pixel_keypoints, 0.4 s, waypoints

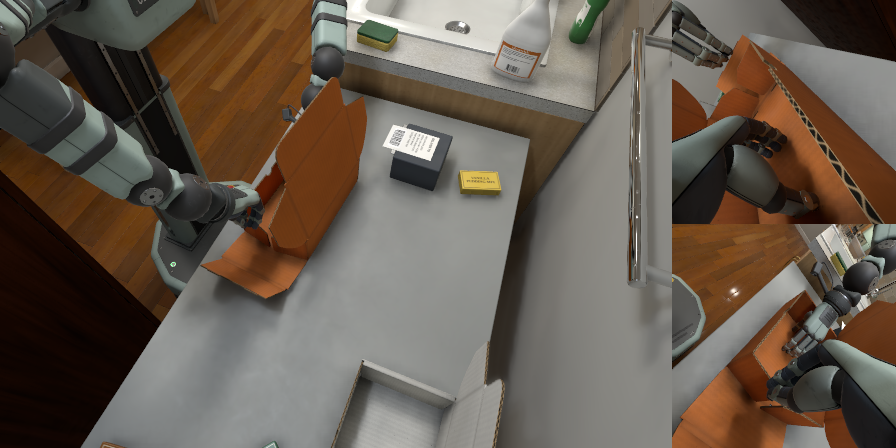R -179 -4 797, 1 61 79, 52 -68 51, 0, tips 12 36 104, 18 43 106, 3 43 105, -11 42 102. L -67 -85 954, 10 57 82, 36 -78 50, 63, tips 12 -3 105, 17 -80 105, 4 -78 105, -11 -79 102. Base. Camera 773, 0 -54 -84

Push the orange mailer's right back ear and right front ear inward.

R401439505410511499417497504t501503498i500497499m500500500r500500500 L463393511478425512463467510t500501500i500502500m500500500r500499499 B500500500
